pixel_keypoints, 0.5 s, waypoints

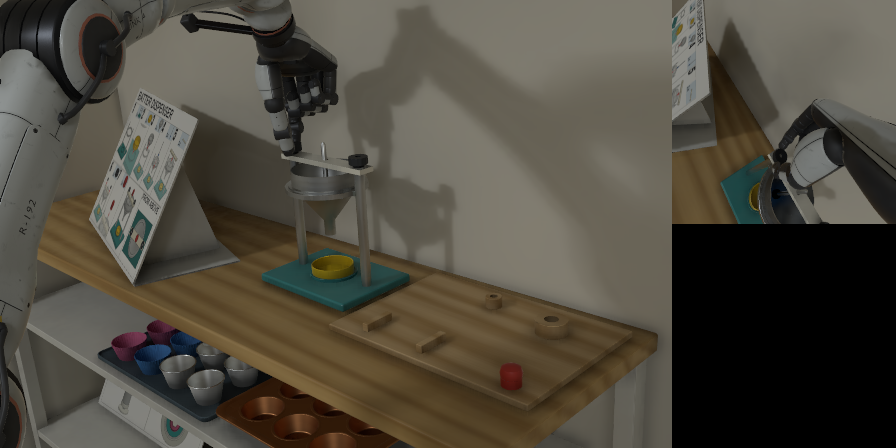R -73 -137 1348, 8 94 33, 29 -34 90, 14, tips 18 41 177, 23 89 178, 10 63 100, -14 58 89, -31 58 80. Camera 539, -8 -94 -33

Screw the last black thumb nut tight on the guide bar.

R448261499451376498459367501t503499501i499503500m500500501r500500500l500500500
